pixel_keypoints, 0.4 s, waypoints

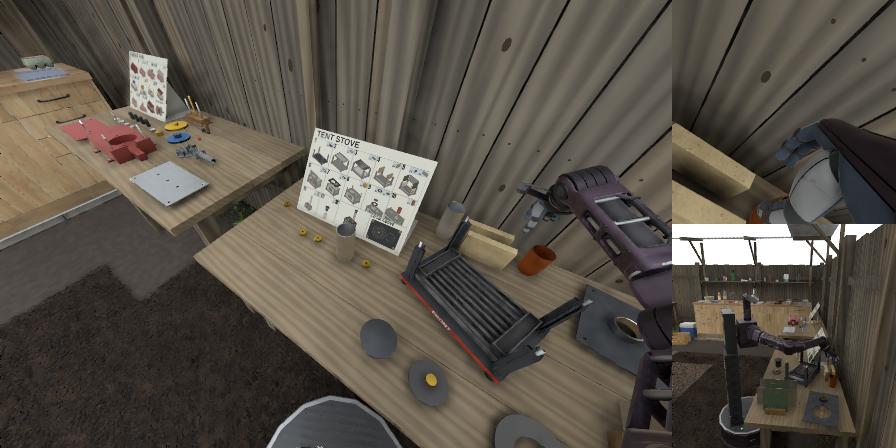R 512 -2 594, 0 70 71, 67 -53 53, 44, tips 12 11 104, 20 67 105, 5 68 105, -8 34 55, -18 33 50. Base. Head 8 46. Camera 1307, 0 -70 -72

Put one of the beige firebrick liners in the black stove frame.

R723442499688506503693489496t500500500i500500500m500500500r500500500l499500499 B502471565
